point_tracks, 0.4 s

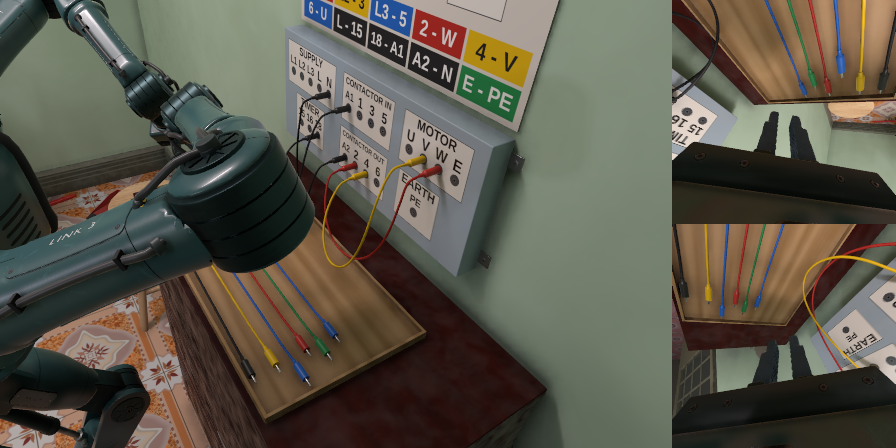R -59 0 694, 58 67 47, 32 -71 62, 17. L -262 -153 966, 18 26 95, -98 6 17, 17. Base. Camera 1465, 5 -79 -62
0: (239.2, 163.6, 0.638)
1: (289.6, 232.4, 0.683)
2: (299.1, 214.5, 0.706)
10: (176.6, 120.2, 0.853)
11: (197.6, 148.6, 0.970)
12: (214.5, 147.0, 0.963)
base: (0.000, 0.000, 0.000)

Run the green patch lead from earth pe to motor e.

0: (265.2, 211.8, 0.666)
1: (302.4, 287.1, 0.686)
2: (317.7, 271.4, 0.708)
10: (192.8, 139.1, 0.875)
11: (196.2, 163.3, 0.989)
12: (214.0, 160.6, 0.994)
